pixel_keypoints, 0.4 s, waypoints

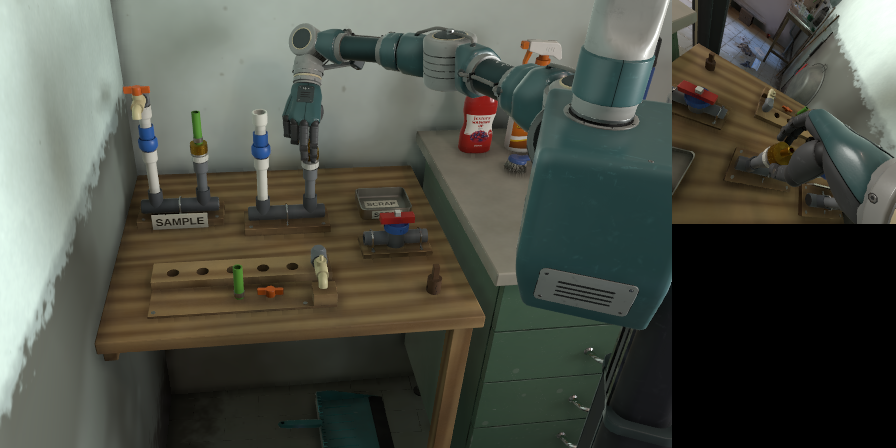R -54 -154 1359, -3 84 54, -8 53 -84, 36, tips 16 20 125, 24 71 126, 7 72 126, -10 40 66, -22 39 60. Base. Camera 793, 3 -84 -54

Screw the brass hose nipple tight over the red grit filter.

R474310499474384495475396505t500515497i499493499m500494498r500500497l501501498 B500500500
